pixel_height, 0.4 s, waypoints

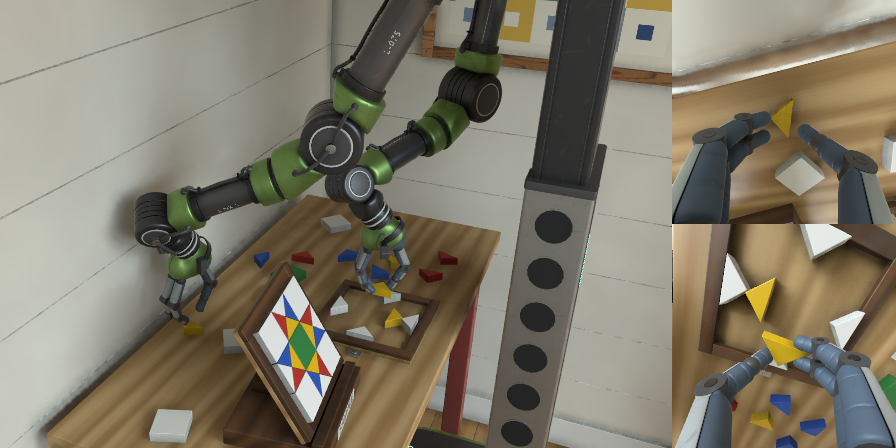R 113 782 1296, 1 100 0, -100 1 -7, 20, tips 0 -20 145, 12 19 146, -12 17 146. L -259 794 1203, -5 100 4, 65 0 76, 29, tips 0 24 145, 12 -23 147, -12 -22 147. Base. Camera 846, 1 45 89, 100 -3 0

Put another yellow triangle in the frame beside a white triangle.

R381288054499493500485t500505498i500495499m500496498 L189309052500500500499t500499500i500500500m500500500 B500500500
